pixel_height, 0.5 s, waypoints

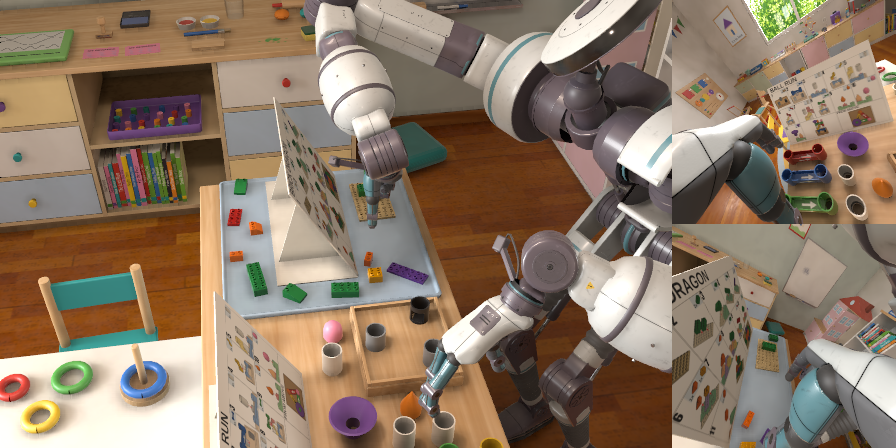R 76 1066 1383, -5 100 2, 25 -1 97, 57, tips 21 5 153, 21 111 155, 9 55 93. L 190 982 807, 0 100 0, 86 0 52, 119, tips 22 14 152, 30 -130 154, 6 -130 154. Camera 1255, -1 63 78, 100 2 0

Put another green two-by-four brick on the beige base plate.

R373222176500432491499t500500500i500500500m500500500 L463381273
